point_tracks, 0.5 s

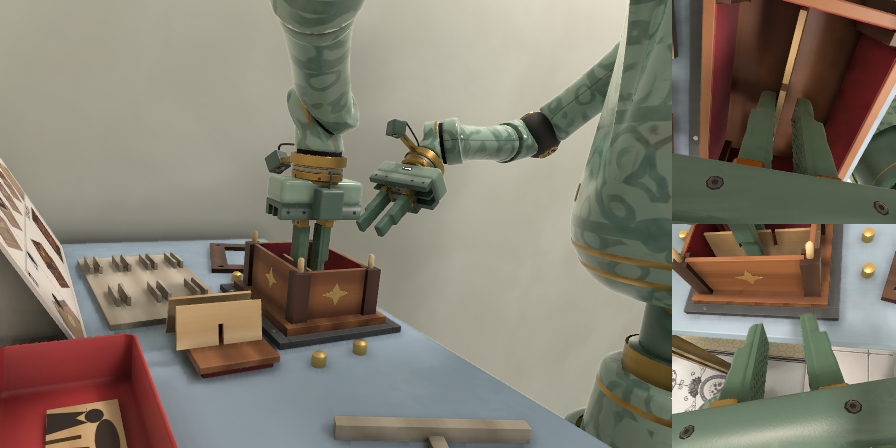R 56 1 766, -60 66 -45, -71 -19 68, 26. L -36 62 652, -10 98 19, 86 -1 51, 14. Base. Camera 231, 9 -98 -18
0: (414.8, 174.5, 0.820)
1: (384.2, 226.4, 0.750)
2: (361.0, 220.5, 0.781)
10: (315.8, 178.5, 0.630)
11: (318.6, 270.6, 0.661)
12: (294.8, 272.0, 0.643)
base: (0.000, 0.000, 0.000)

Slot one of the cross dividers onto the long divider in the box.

0: (414.8, 174.5, 0.820)
1: (384.3, 226.5, 0.750)
2: (361.0, 220.6, 0.781)
10: (306.6, 130.3, 0.601)
11: (311.7, 229.6, 0.629)
12: (283.4, 228.5, 0.618)
